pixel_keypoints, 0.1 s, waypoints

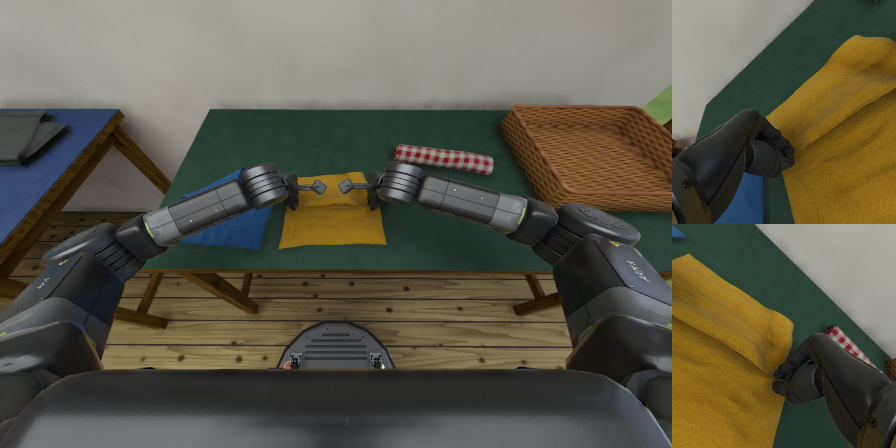R 104 -62 645, -1 52 85, -1 -85 52, 3, tips 15 32 125, 21 47 124, 4 52 125, -13 47 122, -28 49 110. L -121 -59 643, 0 52 86, 1 86 -52, 0, tips 15 -35 125, 21 -48 125, 4 -50 126, -13 -48 122, -28 -50 109. Base. Head 0 54. Camera 1332, 0 -52 -85

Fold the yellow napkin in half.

R542425508535471510534466503t500504499i500501501m500497500r500500500l500501500 L449426507457474505458466505t503471488i498512495m501507496r500500500l500500500 B500499500 E501497
